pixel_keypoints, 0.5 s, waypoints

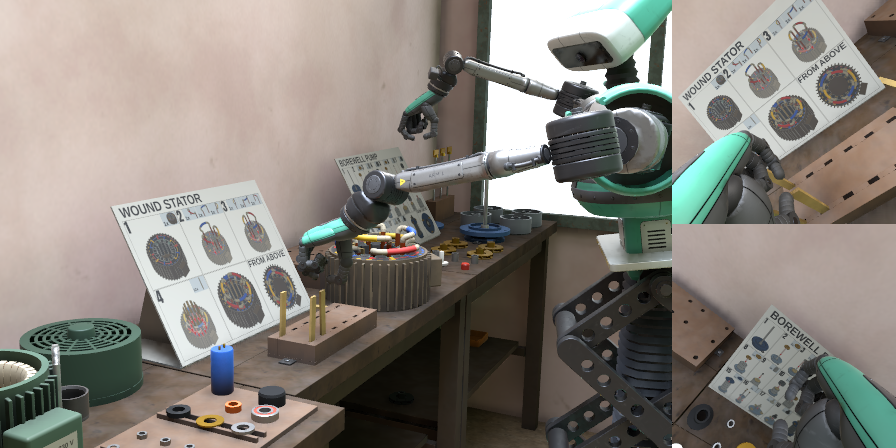R 222 -218 2183, 10 99 13, -88 3 47, 12, tips 18 28 107, 17 67 107, 7 43 74, -10 40 65, -22 39 59. L -26 106 1452, -12 97 22, 88 20 -43, 7, tips 17 -31 106, 18 -63 108, 7 -43 74, -10 -40 66, -22 -39 59. Base. Camera 1250, 1 -98 -18

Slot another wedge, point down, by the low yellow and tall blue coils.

R578308500589375499576377501t500500500i500500500m500500500r500500500l500500500 L490513504488612505478607503t500495500i500505500m500500500r500500500l500500500
